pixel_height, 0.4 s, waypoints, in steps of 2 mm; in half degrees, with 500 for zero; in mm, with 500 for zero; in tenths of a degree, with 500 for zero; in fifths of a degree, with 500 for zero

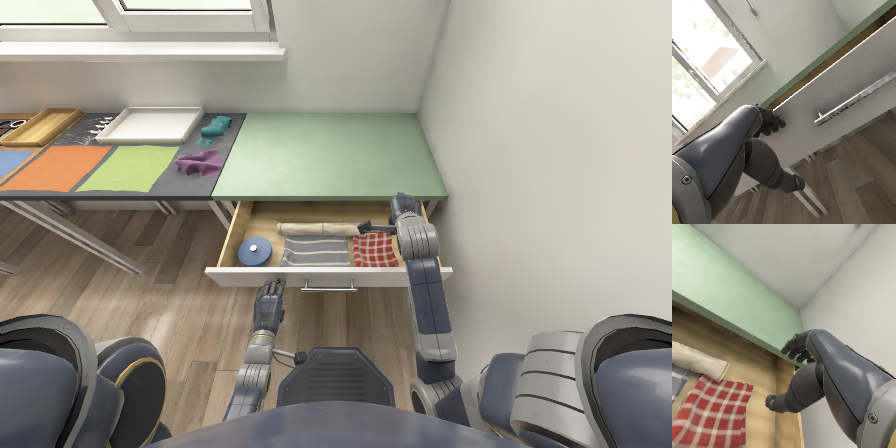R 167 527 399, 5 94 33, 14 -34 93, 69, tips 15 5 124, 21 89 125, 4 89 125, -13 89 121, -28 90 109. L -171 711 223, 0 79 62, 0 62 -79, 84, tips 15 3 124, 21 -96 125, 4 -96 125, -13 -97 122, -28 -96 106. Base. Head 0 54. Camera 1425, 0 81 58, 100 0 0

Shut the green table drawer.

R391217449500499500500t500500500i500499500m500500500r501499500l500501500 L281294357498501500500t500499500i500500500m500500500r500500500l500499500 B500500500
